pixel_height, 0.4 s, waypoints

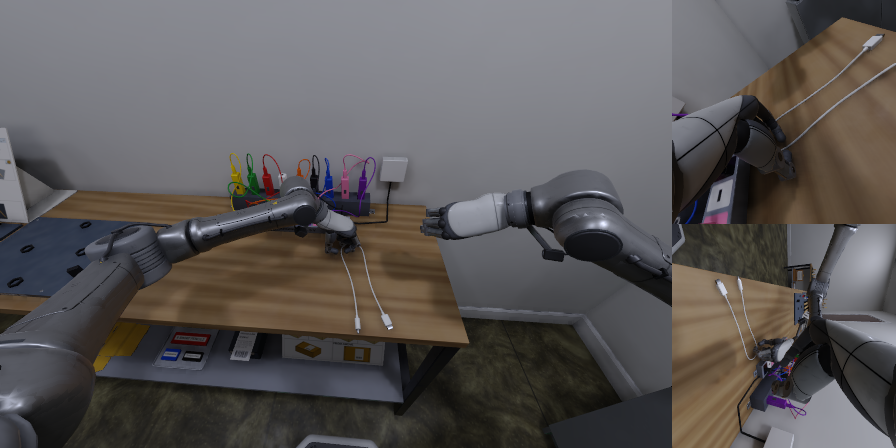R 217 369 396, -20 67 71, -96 0 -27, 14, tips 15 29 134, 16 72 136, 7 47 80, -11 43 71. L 15 552 479, 0 100 0, -100 0 -10, 6, tips 17 -35 122, 18 -67 123, 7 -47 80, -11 -43 72. Base. Head 4 42. Camera 554, 0 67 74, 100 0 0

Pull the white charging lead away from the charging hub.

R433225186500500500501t500500500i500500500m500500500r500500500 L340251001500499500494t500493501i500505501m500500500r500500500 B500500500 E500500
